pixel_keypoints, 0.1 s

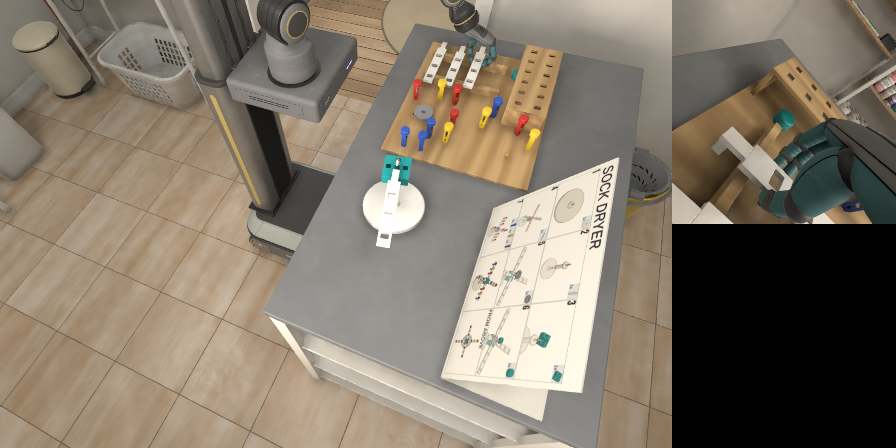R 406 -468 1171, 7 50 86, 91 32 -26, 22, tips 13 22 104, 18 57 105, 4 57 105. Base. Camera 1717, -7 -49 -87

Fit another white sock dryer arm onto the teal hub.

R655165449639227452648230455t501509498i500494499m500497499 B500500500
